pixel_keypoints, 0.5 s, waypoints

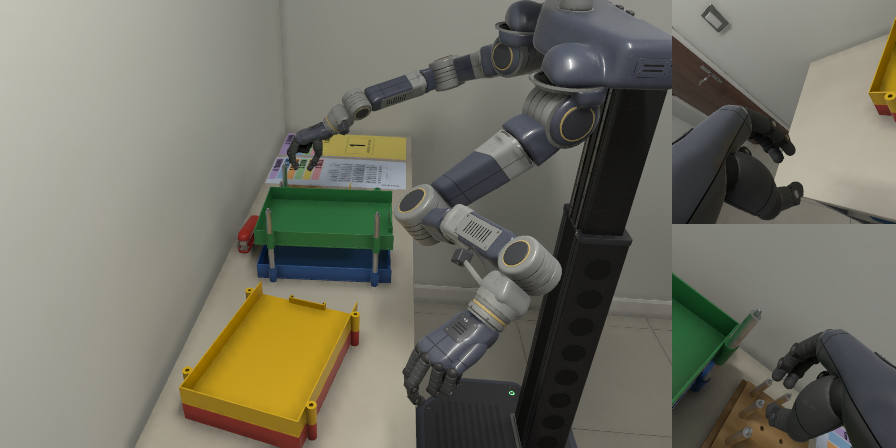R -95 -170 1630, -20 83 51, -98 -18 -8, 23, tips 15 28 124, 24 66 125, 6 66 125, -10 40 65, -21 39 59. L 139 248 841, -15 89 43, 86 -10 50, 28, tips 15 -25 124, 24 -68 125, 6 -69 125, -10 -40 66, -22 -39 60. Base. Camera 868, 0 -86 -52

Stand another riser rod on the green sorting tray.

R480387536481443534463439530t500500500i500500500m500501500r500500501l499500499 L610649500t500500500i500500500m500500500l500500500 B500500500
